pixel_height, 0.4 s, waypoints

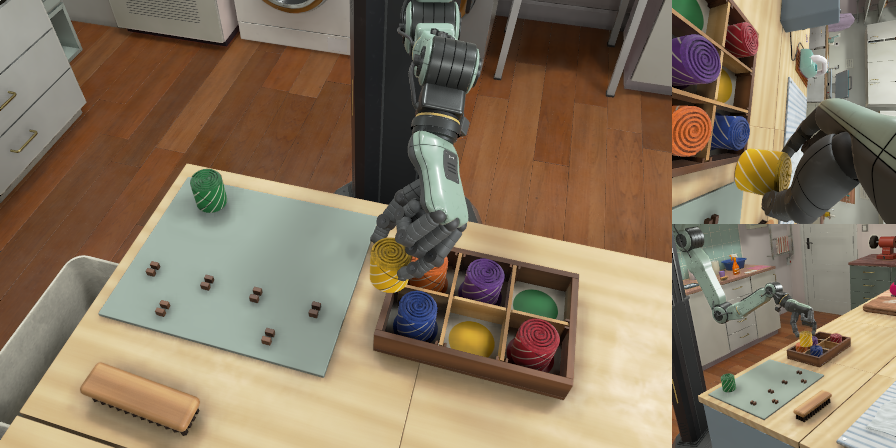R 62 647 495, -62 72 -31, 45 0 -89, 32, tips 19 20 149, 20 89 150, 8 54 76, -14 52 67. Camera 801, -2 76 65, 100 3 0

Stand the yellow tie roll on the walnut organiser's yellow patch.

R478287136499494500485t500516498i502486498m500500500r500500500
